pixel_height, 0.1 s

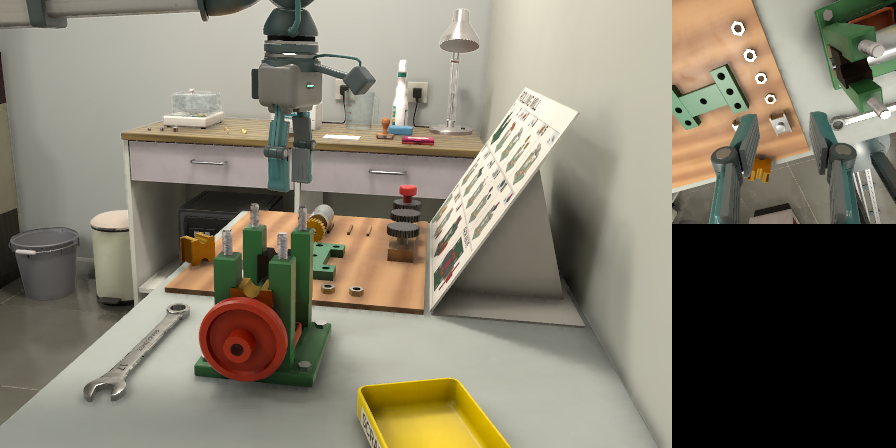R -52 161 764, 0 100 0, -45 0 -89, 43. Base. Camera 336, 1 28 96, 100 -3 0

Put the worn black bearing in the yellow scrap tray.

R282174186500474500500
